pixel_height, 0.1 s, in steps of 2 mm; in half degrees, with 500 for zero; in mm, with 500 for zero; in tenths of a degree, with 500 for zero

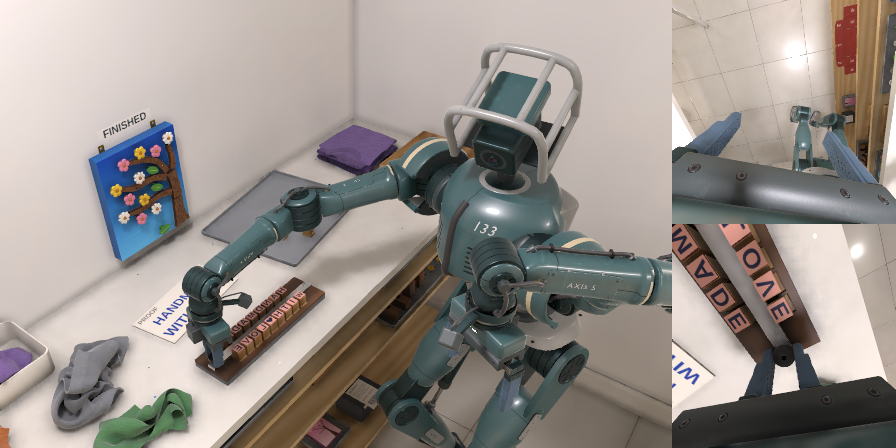R -282 1079 998, 0 100 0, 61 0 -79, 26. L 202 763 664, 0 100 0, -48 0 88, 110. Base. Camera 1927, -1 59 81, 100 1 0

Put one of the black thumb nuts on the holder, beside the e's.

R214356423500500500488 B500500500
